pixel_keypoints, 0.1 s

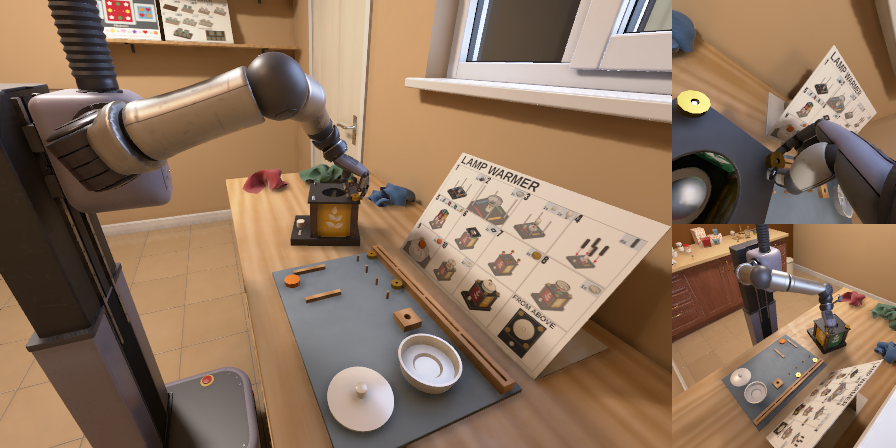R 51 -76 812, -2 88 47, 98 11 -17, 9, tips 10 24 104, 14 54 105, 5 37 53, -9 36 47. Base. Camera 458, 2 -88 -47

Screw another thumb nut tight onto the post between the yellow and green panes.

R520388499512454500526456498t500498500i500501500m500500500r500500500 B500500500
